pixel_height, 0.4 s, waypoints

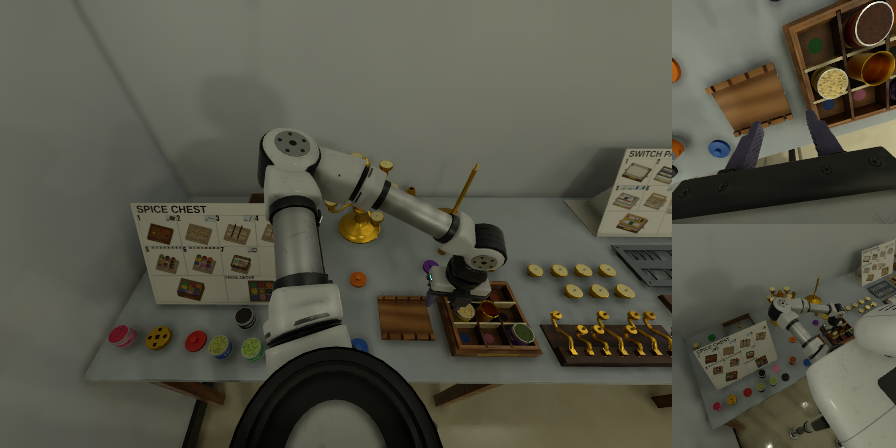R 258 574 259, 0 100 -1, 99 0 -13, 56. Base. Head 0 48. Camera 696, 0 74 67, 100 0 0

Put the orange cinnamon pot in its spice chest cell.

R379288124 B500500500 E501501
